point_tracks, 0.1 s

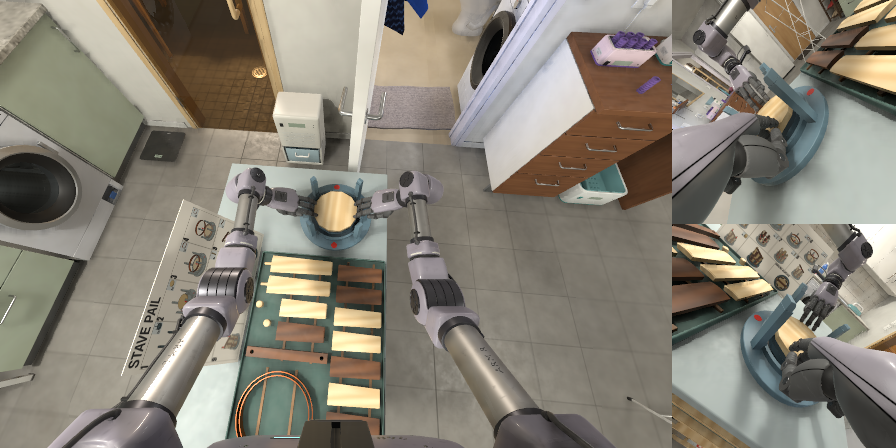R 152 -31 871, -2 30 95, -100 -6 0, 25, tips 32 83 87, 29 130 110, 5 116 124, -18 129 111, -27 36 54. L -154 -45 884, 12 21 97, -99 -2 12, 25, tips 32 -83 87, 29 -132 109, 5 -114 124, -18 -123 115, -27 -36 55. Base. Head 0 69. Camera 856, 0 -36 -93
0: (383.9, 201.4, 0.756)
1: (383.1, 214.7, 0.871)
2: (370.7, 213.9, 0.871)
3: (0.032, 0.083, 0.087)
4: (0.029, 0.130, 0.110)
5: (0.005, 0.116, 0.124)
6: (-0.018, 0.129, 0.111)
7: (-0.027, 0.036, 0.054)
10: (282.5, 200.9, 0.768)
11: (287.3, 210.8, 0.887)
12: (299.1, 210.9, 0.881)
13: (0.032, -0.083, 0.087)
14: (0.029, -0.132, 0.109)
15: (0.005, -0.114, 0.124)
16: (-0.018, -0.123, 0.115)
17: (-0.027, -0.036, 0.055)
base: (0.000, 0.000, 0.000)
head: (0.001, 1.200)

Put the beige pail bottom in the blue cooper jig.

0: (382.7, 201.7, 0.758)
1: (382.9, 214.9, 0.872)
2: (368.4, 214.0, 0.872)
3: (0.032, 0.083, 0.088)
4: (0.029, 0.131, 0.110)
5: (0.005, 0.130, 0.118)
6: (-0.019, 0.129, 0.111)
10: (283.8, 201.5, 0.770)
11: (287.5, 211.2, 0.889)
12: (301.3, 211.4, 0.883)
15: (0.005, -0.127, 0.119)
17: (-0.027, -0.035, 0.055)
